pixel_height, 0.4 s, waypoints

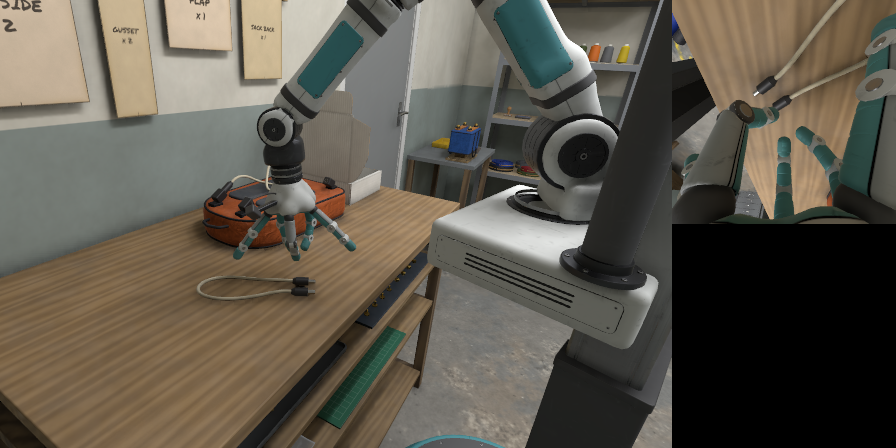R -63 367 718, 13 99 0, -1 0 100, 31, tips 0 -23 147, 113 -36 129, 14 19 147, -13 19 147, -113 -36 129. Base. Camera 452, 2 39 92, 100 -5 0

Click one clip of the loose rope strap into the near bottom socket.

R296250081500498499501t500500500i500500499m500500500r499500499l500500500 B500500500
